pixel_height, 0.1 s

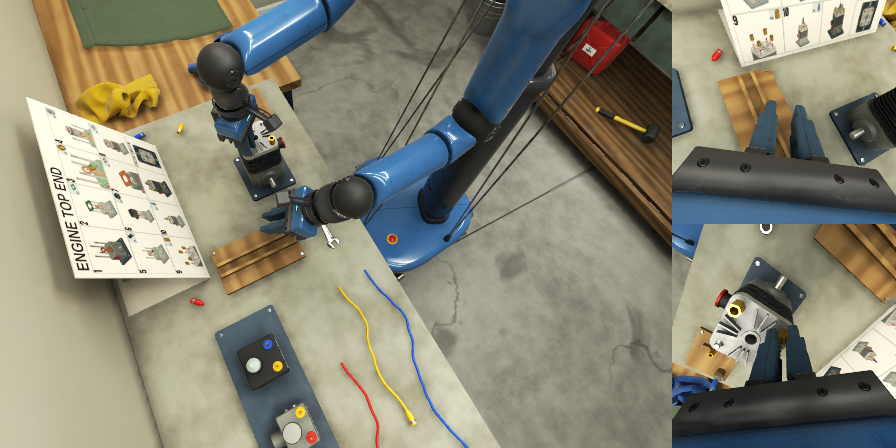R -176 681 480, 0 100 0, -28 0 -96, 12. L -120 725 314, -76 64 4, 5 0 100, 20. Base. Camera 853, 3 92 40, 100 -3 0

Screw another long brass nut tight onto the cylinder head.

R246146171500555500495 L268222127500500500500 B500500500
